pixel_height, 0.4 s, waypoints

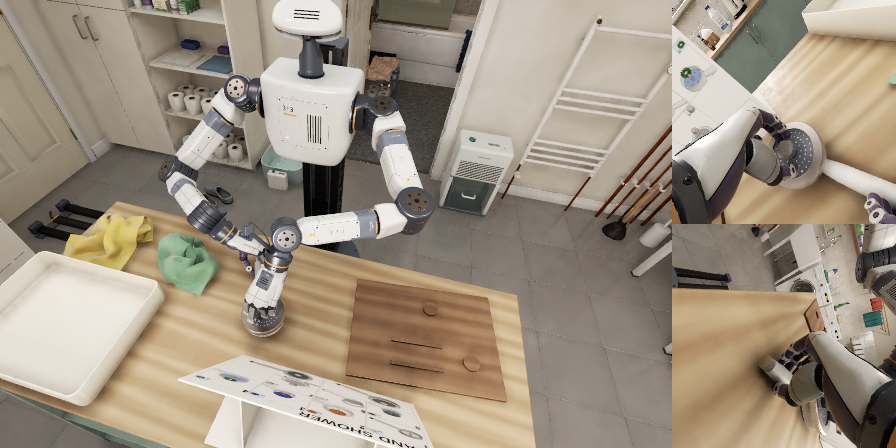R -191 828 584, 15 91 -40, 98 -10 16, 22, tips 15 27 124, 21 63 125, 4 65 125, -13 61 122, -27 61 109. L -156 786 438, 0 100 1, 47 0 88, 39, tips 15 -20 124, 24 -74 126, 6 -74 125, -10 -41 65, -21 -39 59. Base. Camera 845, 3 73 69, 100 -4 0

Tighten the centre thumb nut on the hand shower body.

R258269018500502500485t505518494i499494498m500494498r500495498l500500500 L261307060500405499499t500500500i500500500m500500500r500501500l500500500 B500501500
